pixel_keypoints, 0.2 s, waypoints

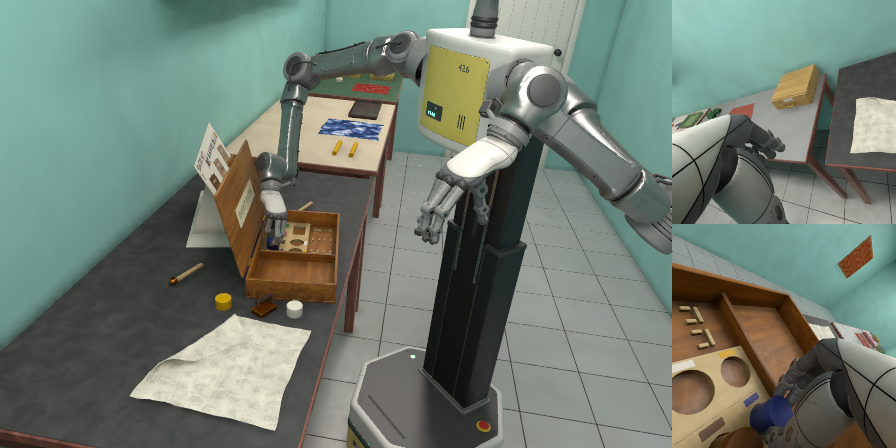R -195 47 1645, -22 92 31, 39 38 -84, 30, tips 15 26 134, 25 72 135, 7 73 135, -11 47 60. L 191 -2 860, -6 88 46, 86 -19 48, 104, tips 9 10 133, 25 -112 135, 7 -113 135, -11 -113 131. Base. Camera 868, 6 -89 -46

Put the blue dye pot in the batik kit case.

R444468501436519497438526504t500509498i500496499m500496499r500499501 L628393501643486500586508500 B500500500
